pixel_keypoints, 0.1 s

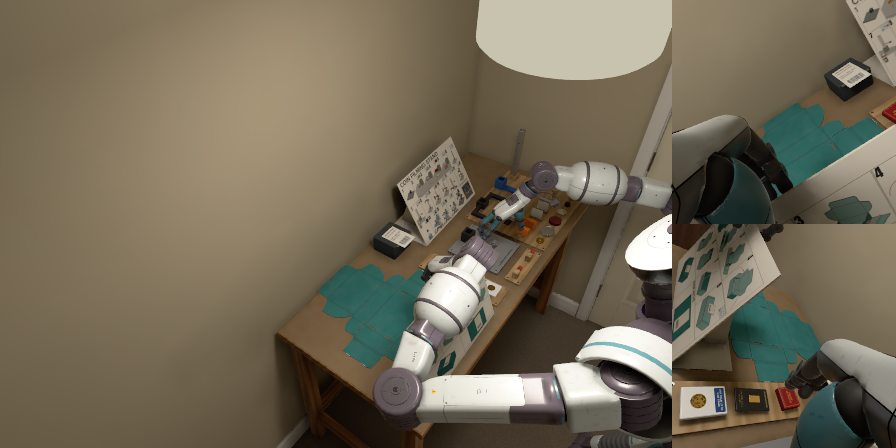R 610 26 1841, 6 68 73, -98 19 -10, 119, tips 21 -14 152, 30 130 154, 6 130 155. L 341 204 1583, 13 76 63, 76 33 -56, 35, tips 21 -30 153, 30 -85 155, 6 -86 155. Base. Camera 1493, -8 -74 -66

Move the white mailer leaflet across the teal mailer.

R670474500t500500500i500500500m500500500 L607554500613599502600591498t500501500i500502500m500501500 B500500500
